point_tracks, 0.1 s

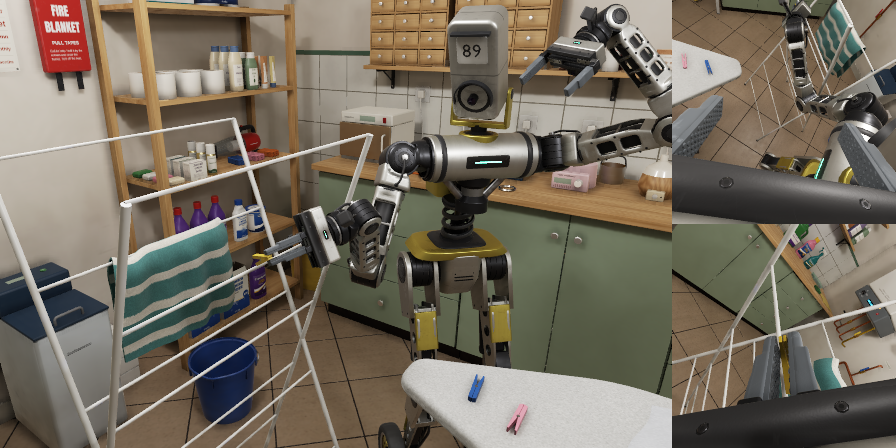R -120 60 941, -84 35 -41, -35 -93 -9, 10. L 465 -310 1099, -72 69 -9, -50 -42 76, 110. Camera 1488, -1 -94 -35
0: (325.4, 231.7, 0.989)
1: (274.2, 261.8, 0.942)
2: (268.5, 247.2, 0.939)
10: (582.2, 46.8, 1.110)
11: (522.5, 76.6, 1.148)
12: (570.8, 89.0, 1.050)

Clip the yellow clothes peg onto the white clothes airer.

0: (325.5, 232.6, 0.990)
1: (273.5, 260.5, 0.942)
2: (269.6, 250.7, 0.940)
10: (582.2, 46.8, 1.110)
11: (522.4, 76.5, 1.148)
12: (570.7, 89.0, 1.050)
